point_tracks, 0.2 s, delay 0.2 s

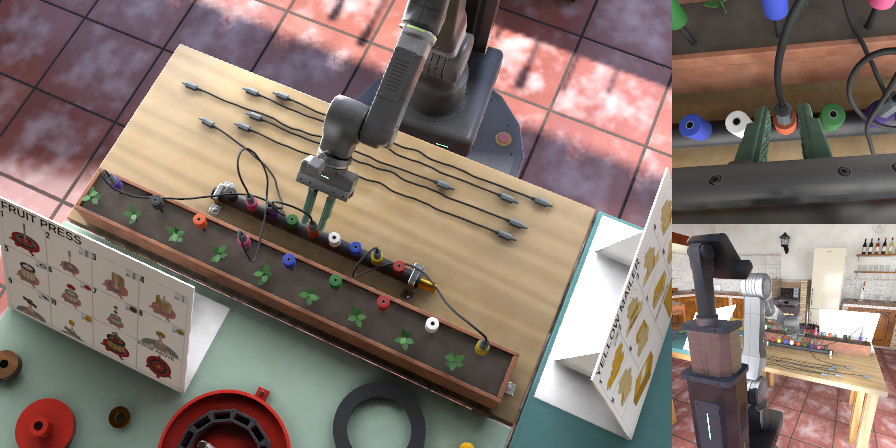R -44 -7 1554, -29 87 40, -90 -39 19, 25. Base. Camera 1519, -3 -38 -92
0: (330.1, 166.4, 1.505)
1: (323.0, 224.0, 1.549)
2: (303.3, 215.4, 1.558)
base: (0.000, 0.000, 0.000)

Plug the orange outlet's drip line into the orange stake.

0: (330.9, 162.9, 1.501)
1: (323.9, 220.6, 1.546)
2: (304.1, 212.1, 1.554)
